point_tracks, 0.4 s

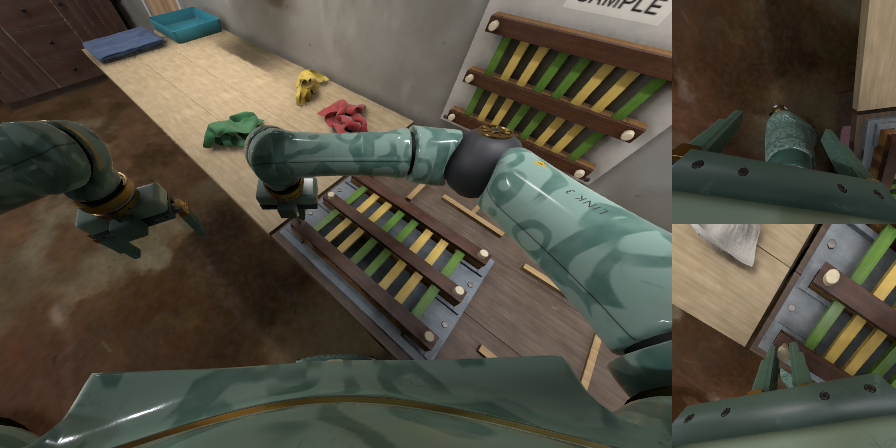R -93 -22 526, -1 38 92, 100 -2 1, 16. L -333 32 443, 0 54 84, 91 -35 23, 110. Base. Camera 517, 0 -54 -84
0: (285.4, 186.2, 0.415)
1: (287.8, 213.5, 0.525)
2: (303.3, 213.3, 0.526)
10: (116.9, 201.4, 0.342)
11: (200.9, 227.3, 0.458)
12: (129.8, 251.7, 0.428)
base: (0.000, 0.000, 0.000)

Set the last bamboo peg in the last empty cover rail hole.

0: (285.4, 188.5, 0.419)
1: (291.1, 215.1, 0.530)
2: (299.7, 214.9, 0.530)
10: (117.0, 201.3, 0.342)
11: (201.0, 227.2, 0.458)
12: (129.9, 251.6, 0.428)
